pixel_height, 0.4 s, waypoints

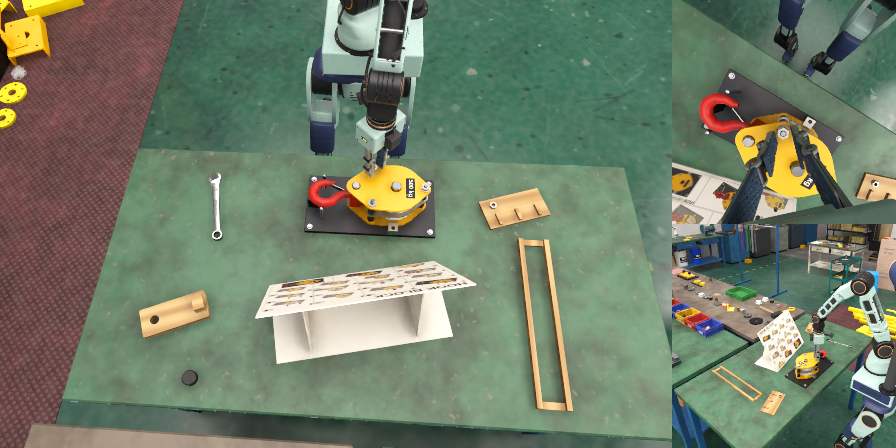R 78 957 631, -1 100 1, 74 0 67, 26. Base. Camera 1096, -2 90 44, 100 2 0

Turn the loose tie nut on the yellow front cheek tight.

R374163139501392498500
